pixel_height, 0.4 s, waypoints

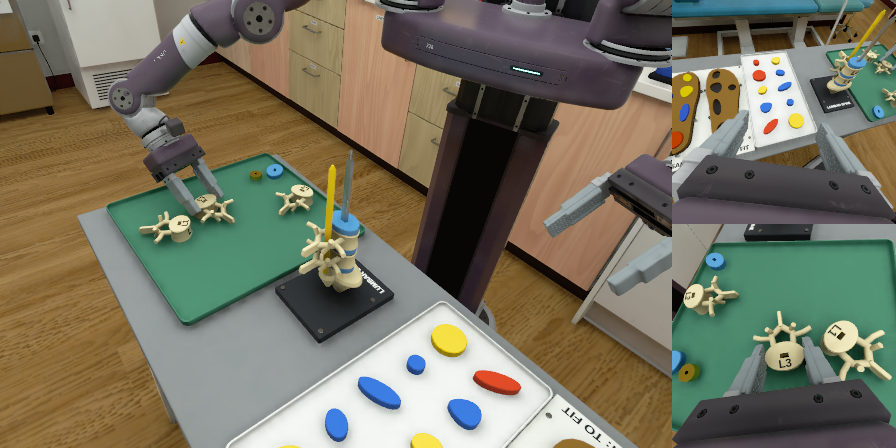R -223 499 665, 57 74 -35, -53 1 -85, 50. L 312 316 361, -72 66 -24, -27 5 96, 94. Base. Camera 532, 4 63 77, 100 -6 0

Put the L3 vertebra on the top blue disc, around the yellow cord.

R211164132509538511497 L585250217500500500500 B500500500
